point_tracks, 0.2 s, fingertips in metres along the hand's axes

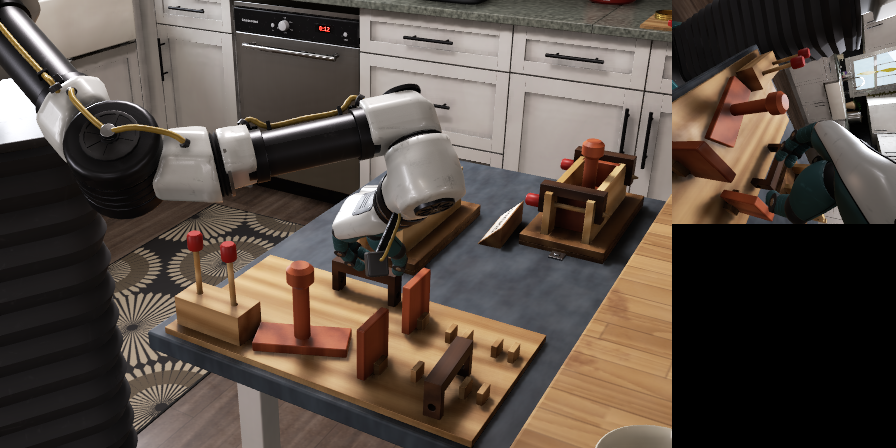R 55 49 1064, 29 56 78, -85 -22 48, 36, tips 15 21 124, 24 72 125, 6 72 125, -10 40 66, -22 39 60. Base. Camera 638, -1 -90 -43
0: (351.9, 207.7, 0.971)
1: (397.2, 267.0, 1.051)
2: (358.7, 256.5, 1.078)
3 thumb: (0.015, 0.021, 0.124)
4 index: (0.024, 0.072, 0.125)
5 middle: (0.006, 0.072, 0.125)
6 ring: (-0.010, 0.040, 0.066)
7 little: (-0.022, 0.039, 0.060)
base: (0.000, 0.000, 0.000)

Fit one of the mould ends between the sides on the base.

0: (348.7, 226.9, 0.936)
1: (395.2, 289.2, 1.013)
2: (355.2, 277.5, 1.041)
4 index: (0.024, 0.073, 0.125)
5 middle: (0.006, 0.073, 0.125)
7 little: (-0.021, 0.039, 0.060)
